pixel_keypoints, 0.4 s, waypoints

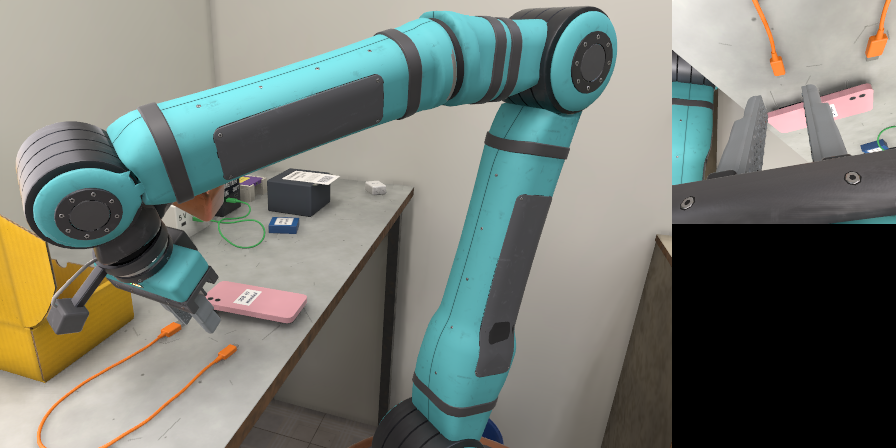R -162 108 576, 23 63 75, -89 -19 42, 28. Base. Camera 1248, 1 -93 -36

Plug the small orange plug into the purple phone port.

R343605599403689582373671581 B500500500
